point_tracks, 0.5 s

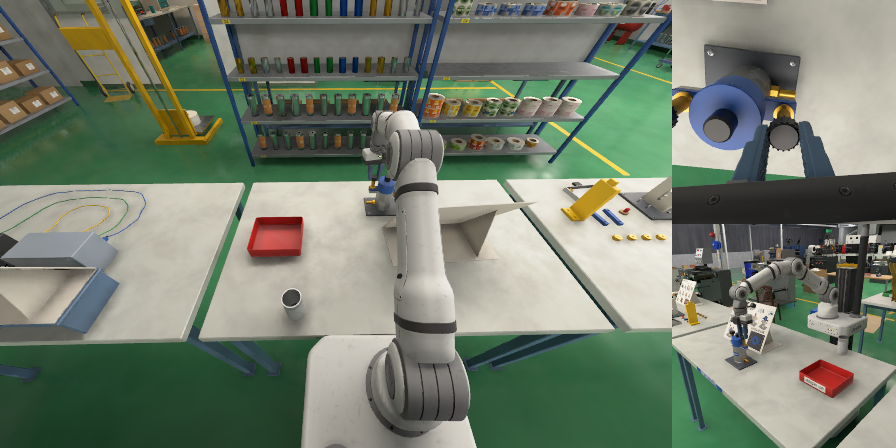R 158 -197 927, 0 66 75, -97 17 -15, 27. Base. Head 0 49. Camera 1604, 0 -66 -75
0: (377.5, 149.0, 0.836)
1: (378.6, 174.6, 0.930)
2: (367.8, 176.1, 0.923)
base: (0.000, 0.000, 0.000)
head: (-0.002, 0.848)

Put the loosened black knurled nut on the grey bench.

0: (378.0, 148.3, 0.834)
1: (374.0, 173.3, 0.931)
2: (373.4, 176.2, 0.918)
base: (0.000, 0.000, -0.001)
